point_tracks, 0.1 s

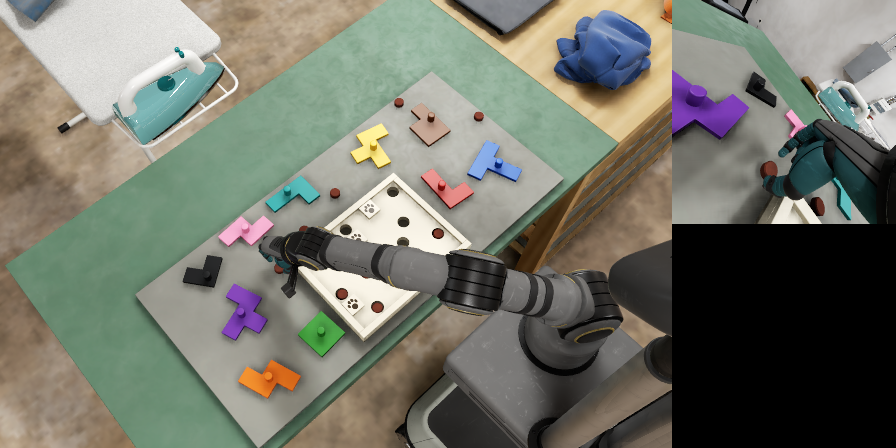R -119 82 1411, 3 46 89, -78 -54 30, 18, tips 13 18 104, 13 61 105, 5 37 62. Base. Camera 1323, -3 -46 -89
0: (270.1, 236.9, 1.305)
1: (283.8, 268.2, 1.405)
2: (269.5, 257.7, 1.417)
3: (0.013, 0.018, 0.104)
4: (0.013, 0.061, 0.105)
5: (0.005, 0.037, 0.062)
base: (0.000, 0.000, 0.000)

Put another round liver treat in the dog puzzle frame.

0: (270.9, 239.9, 1.315)
1: (283.3, 269.9, 1.416)
2: (271.4, 261.1, 1.426)
3: (0.013, 0.023, 0.104)
4: (0.012, 0.056, 0.105)
5: (0.005, 0.037, 0.063)
